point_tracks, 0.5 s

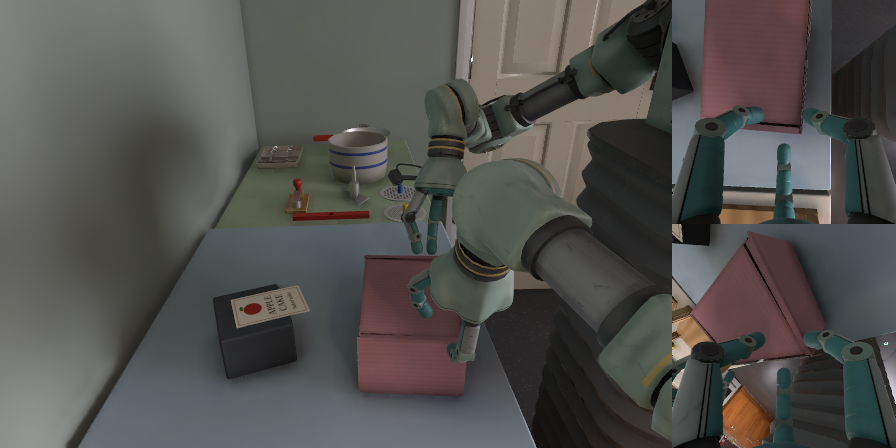R 166 39 764, -11 99 1, 90 10 42, 51, tips 0 -33 147, 29 17 146, -30 17 147. L 150 128 591, -1 62 79, 88 -36 29, 52, tips 0 33 147, 30 -17 147, -29 -17 146. Base. Camera 509, -5 -90 -44
0: (441.9, 175.2, 0.763)
1: (416.1, 244.6, 0.749)
2: (450.5, 247.8, 0.780)
3: (0.000, -0.033, 0.147)
4: (0.029, 0.017, 0.146)
5: (-0.030, 0.017, 0.147)
10: (473.2, 272.9, 0.496)
11: (472.5, 310.3, 0.601)
12: (427.8, 333.8, 0.580)
13: (0.000, 0.033, 0.147)
14: (0.030, -0.017, 0.147)
15: (-0.029, -0.017, 0.146)
base: (0.000, 0.000, 0.000)

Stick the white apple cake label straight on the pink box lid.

0: (410.2, 166.6, 0.734)
1: (369.3, 227.4, 0.710)
2: (379.1, 235.1, 0.741)
3: (0.000, -0.022, 0.145)
4: (0.018, 0.010, 0.143)
5: (-0.017, 0.009, 0.144)
10: (424.6, 216.2, 0.504)
11: (412.3, 275.9, 0.598)
12: (404.5, 295.1, 0.574)
13: (0.000, 0.015, 0.147)
14: (0.014, -0.008, 0.147)
15: (-0.014, -0.008, 0.147)
